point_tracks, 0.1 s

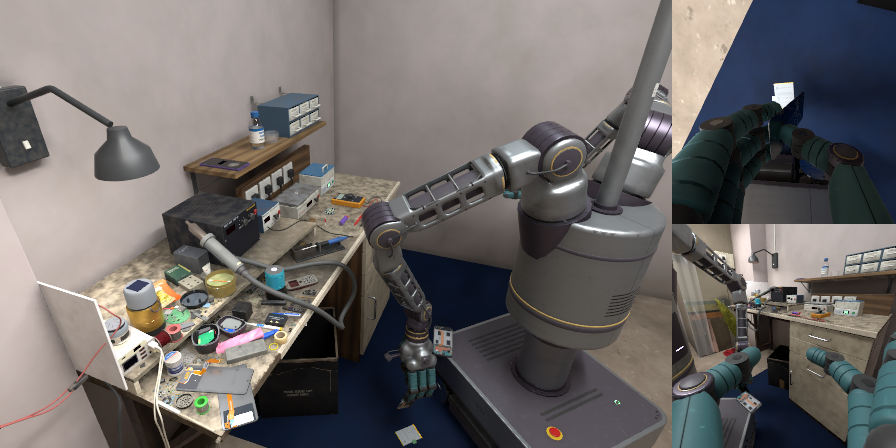R 699 -146 1732, -92 18 -35, -39 -43 81, 74, tips 0 -53 232, 37 161 210, 0 50 235, -37 164 207. L 293 629 1540, 1 95 32, -29 -30 91, 0, tips 0 7 227, 37 -16 235, 0 -15 237, -37 -16 236. Camera 1503, -1 -88 -47
0: (520.3, 184.7, 1.774)
1: (506.9, 192.9, 1.694)
2: (491.1, 184.9, 1.771)
3: (0.000, -0.053, 0.232)
4: (0.037, 0.161, 0.210)
5: (0.000, 0.050, 0.235)
6: (-0.037, 0.164, 0.207)
10: (413.8, 362.2, 1.501)
11: (411.0, 386.9, 1.549)
12: (413.5, 390.5, 1.531)
13: (0.000, 0.007, 0.227)
14: (0.037, -0.016, 0.235)
15: (0.000, -0.015, 0.237)
16: (-0.037, -0.016, 0.236)

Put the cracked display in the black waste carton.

0: (520.2, 184.7, 1.773)
1: (506.8, 192.8, 1.694)
2: (491.0, 184.9, 1.770)
4: (0.037, 0.165, 0.206)
6: (-0.037, 0.164, 0.206)
10: (417.2, 348.4, 1.491)
11: (411.0, 373.4, 1.539)
12: (413.2, 377.0, 1.520)
13: (0.000, -0.009, 0.219)
14: (0.037, 0.000, 0.229)
15: (0.000, 0.003, 0.229)
16: (-0.037, -0.001, 0.230)
